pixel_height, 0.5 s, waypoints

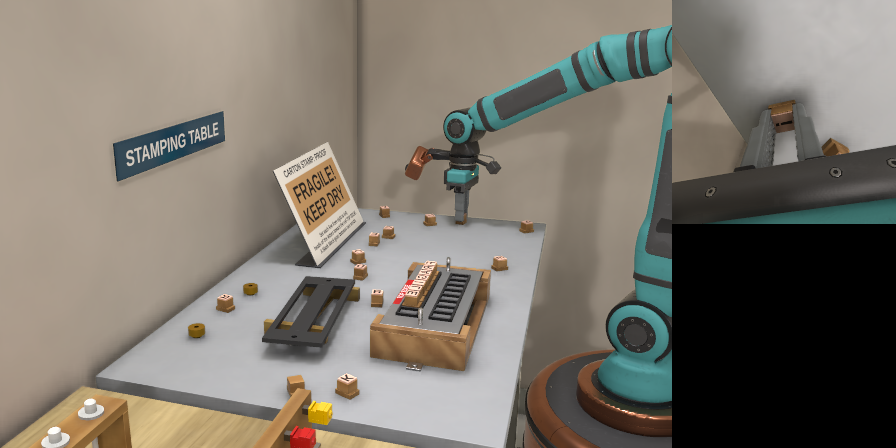R 310 505 1721, 0 100 -1, -47 -1 -88, 20. Camera 527, 0 29 96, 100 1 0

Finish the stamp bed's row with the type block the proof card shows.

R458196087500510500494
